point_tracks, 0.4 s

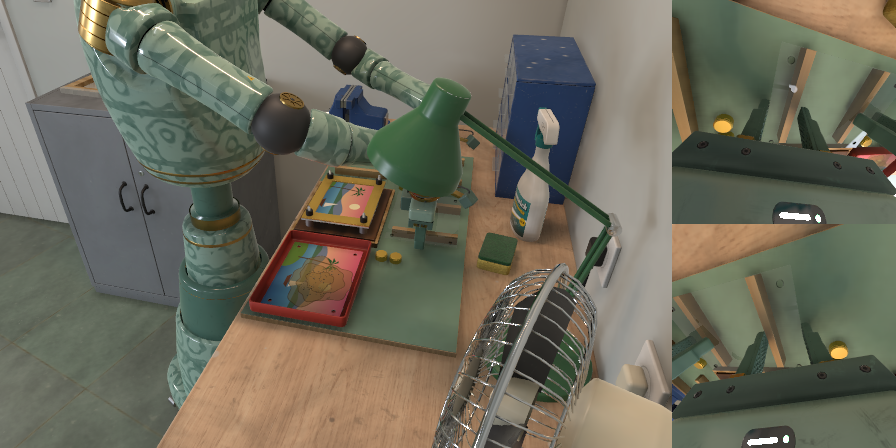R 180 20 1068, 6 69 72, -25 71 -66, 48. L 219 -66 1194, -4 93 37, -25 35 -90, 41. Base. Camera 1534, -1 -83 -56
0: (424.4, 190.9, 0.981)
1: (422.5, 221.2, 1.090)
2: (418.1, 244.6, 1.045)
10: (433.7, 144.7, 1.150)
11: (427.0, 199.0, 1.167)
12: (429.1, 191.2, 1.222)
base: (0.000, 0.000, 0.000)

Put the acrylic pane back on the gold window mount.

0: (424.5, 189.8, 0.980)
1: (422.3, 221.7, 1.086)
2: (418.5, 242.1, 1.047)
10: (433.5, 144.3, 1.149)
11: (426.9, 198.5, 1.166)
12: (428.9, 190.9, 1.221)
